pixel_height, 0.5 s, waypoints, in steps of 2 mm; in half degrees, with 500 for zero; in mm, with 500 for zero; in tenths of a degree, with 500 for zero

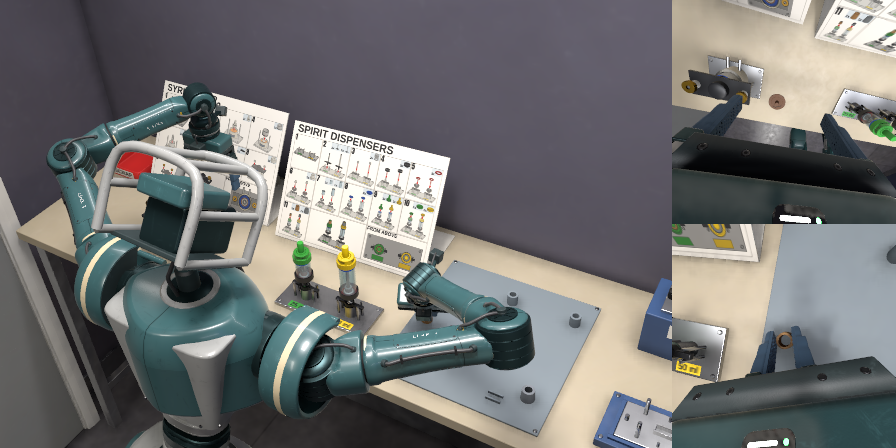R 109 1243 1238, 9 87 49, 99 0 -17, 22. L -361 1054 1522, 0 100 0, 85 0 -53, 110. Base. Camera 2175, -5 62 78, 100 7 0

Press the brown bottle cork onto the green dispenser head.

R357288517500500500497 L214177561
